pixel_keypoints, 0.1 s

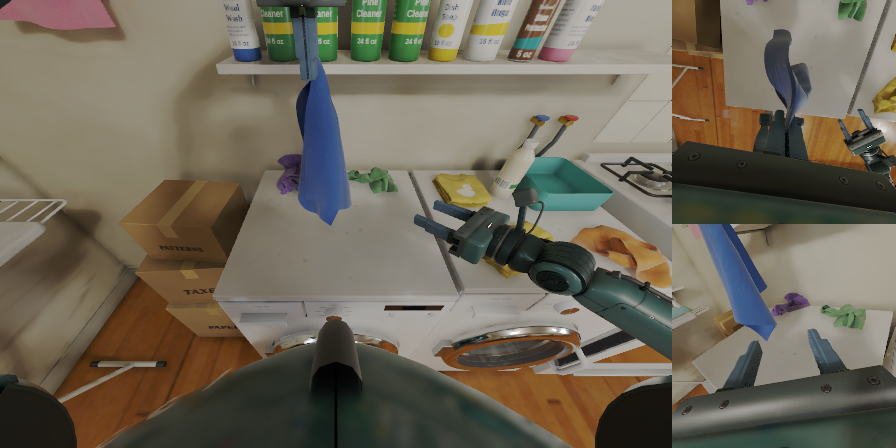R 195 -22 463, -64 -41 65, 76 -45 46, 60. L -43 -241 351, 0 65 76, 100 7 -7, 2. Base. Head 0 45. Camera 1355, 0 -71 -71

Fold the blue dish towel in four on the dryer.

R656522500 L462114500477270501466269500 B500500500
